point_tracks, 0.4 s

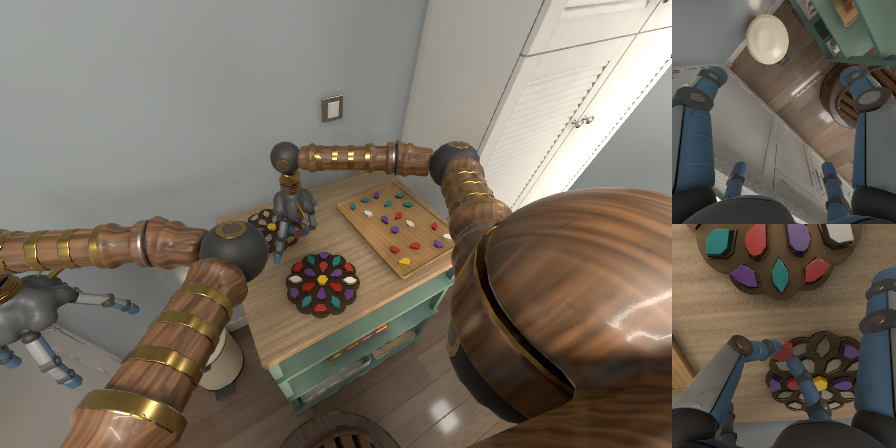R -129 24 883, 1 70 71, -94 -25 25, 19, tips 0 -19 179, 140 0 163, 0 19 179, -139 0 163. L -581 245 581, 0 69 72, 85 -38 37, 195, tips 0 110 179, 110 0 179, 0 -110 179, -110 0 179. Base. Head -32 46. Camera 709, 0 -69 -72
0: (292.7, 203.4, 0.797)
1: (302.2, 231.5, 0.878)
2: (292.0, 228.6, 0.888)
3: (0.000, -0.019, 0.179)
4: (0.140, 0.000, 0.163)
5: (0.000, 0.019, 0.179)
6: (-0.139, 0.000, 0.163)
10: (30.0, 307.8, 0.495)
11: (130.1, 308.3, 0.621)
12: (12.3, 360.0, 0.541)
13: (0.000, 0.110, 0.179)
14: (0.110, 0.000, 0.179)
15: (0.000, -0.110, 0.179)
16: (-0.110, 0.000, 0.179)
base: (0.000, 0.000, 0.000)
head: (-0.558, 0.802)

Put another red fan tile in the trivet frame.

0: (283.6, 204.4, 0.805)
1: (291.6, 231.4, 0.889)
2: (285.5, 229.5, 0.894)
3: (0.000, -0.017, 0.178)
4: (0.143, 0.000, 0.160)
5: (0.000, 0.017, 0.178)
10: (29.9, 307.7, 0.494)
11: (130.1, 308.2, 0.620)
12: (12.3, 360.0, 0.541)
